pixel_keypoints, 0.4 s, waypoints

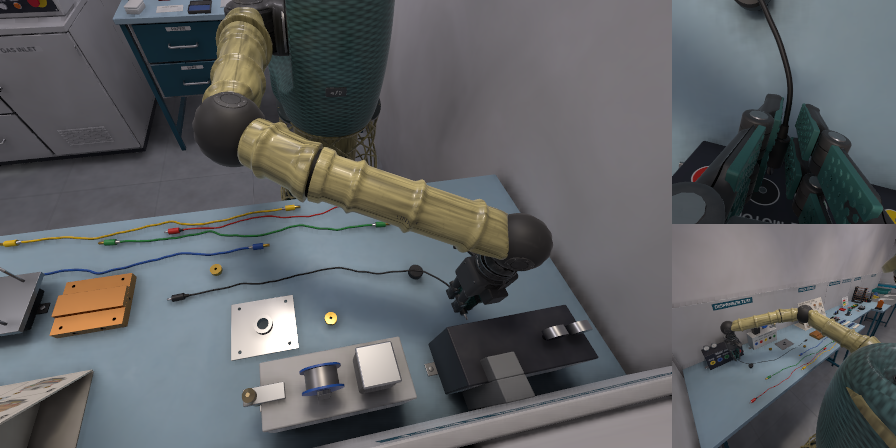R 267 157 657, -4 56 83, 98 -13 14, 14. Base. Camera 692, 3 -57 -82

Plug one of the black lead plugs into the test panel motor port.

R650582489621618492629616489 B500500500
